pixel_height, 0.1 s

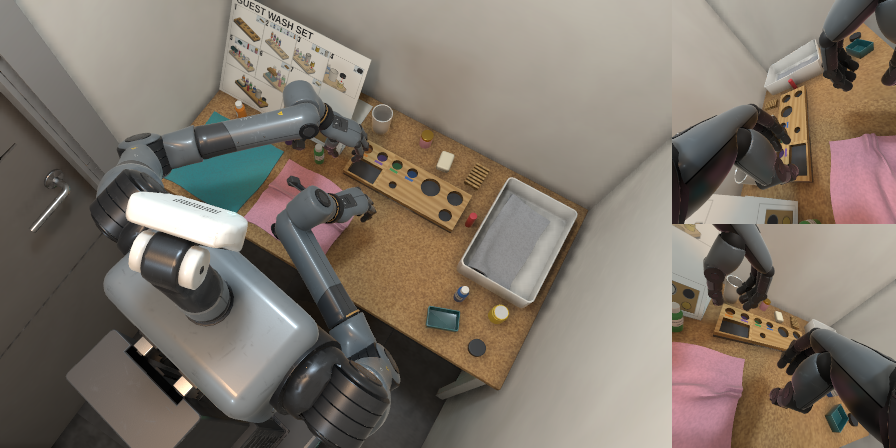R 31 1235 505, -1 100 0, 86 0 50, 31, tips 17 23 124, 26 71 124, 6 71 124, -15 71 121. L 24 1238 665, -1 100 0, -99 0 10, 31, tips 16 -23 124, 26 -71 124, 6 -70 124, -15 -70 121. Base. Camera 1408, 0 93 36, 100 0 0

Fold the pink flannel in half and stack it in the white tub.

R346212167500494500515t500492500i501508500m500508500r499507500 L338155164500492500515t500508500i501492500m500493500r499493500 B500500500
